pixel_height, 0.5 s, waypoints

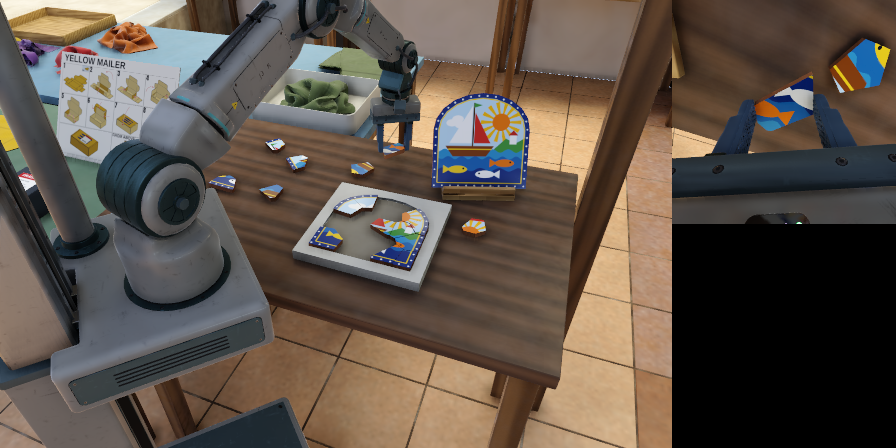R 120 632 1109, 0 100 0, -100 0 -10, 53. Base. Camera 690, -2 62 79, 100 3 0

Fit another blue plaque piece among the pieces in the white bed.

R381175066499499500490
